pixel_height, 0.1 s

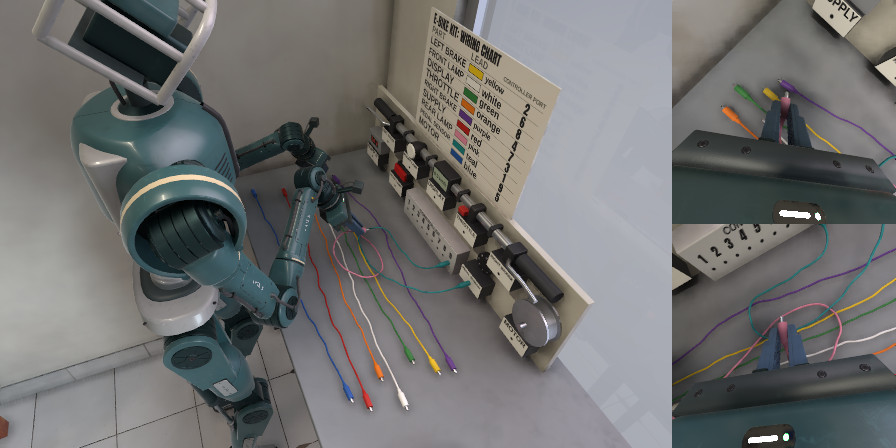R 58 818 821, 57 82 6, 11 0 -99, 12. L -43 821 1086, 35 82 45, 77 1 -63, 11. Base. Camera 908, 0 70 71, 100 0 0

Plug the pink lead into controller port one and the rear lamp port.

R357227090500500500489 L321166087500500500489 B500515500
